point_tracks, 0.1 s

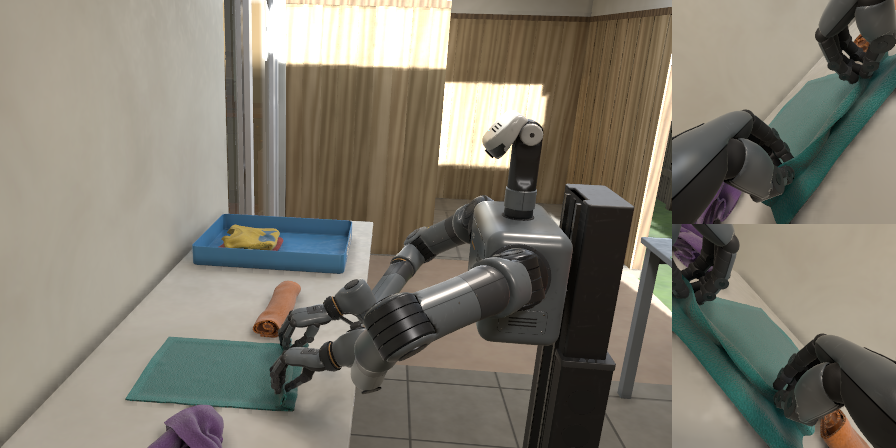R -116 322 1525, -42 85 30, -89 -33 -31, 0, tips 17 43 121, 25 59 125, 6 57 125, -13 52 121. L -113 375 1355, -42 86 30, 85 49 -20, 1, tips 18 -44 121, 25 -61 124, 6 -62 125, -13 -55 121. Base. Camera 1605, 3 -95 -30
0: (309.5, 309.2, 1.488)
1: (294.1, 347.5, 1.528)
2: (287.1, 345.5, 1.522)
3: (0.017, 0.043, 0.121)
4: (0.025, 0.059, 0.125)
5: (0.006, 0.057, 0.125)
6: (-0.013, 0.052, 0.121)
10: (307.1, 343.7, 1.319)
11: (289.8, 387.4, 1.353)
12: (282.3, 382.5, 1.357)
13: (0.018, -0.044, 0.121)
14: (0.025, -0.061, 0.124)
15: (0.006, -0.062, 0.125)
16: (-0.013, -0.055, 0.121)
base: (0.000, 0.000, 0.000)

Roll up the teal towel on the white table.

0: (307.2, 308.9, 1.489)
1: (293.5, 347.7, 1.529)
2: (284.8, 345.3, 1.521)
3: (0.017, 0.033, 0.123)
4: (0.025, 0.061, 0.124)
5: (0.006, 0.061, 0.125)
6: (-0.014, 0.059, 0.121)
10: (304.5, 343.4, 1.318)
11: (289.4, 388.1, 1.352)
12: (280.1, 382.3, 1.357)
13: (0.017, -0.033, 0.123)
14: (0.025, -0.062, 0.124)
15: (0.006, -0.062, 0.124)
16: (-0.014, -0.062, 0.121)
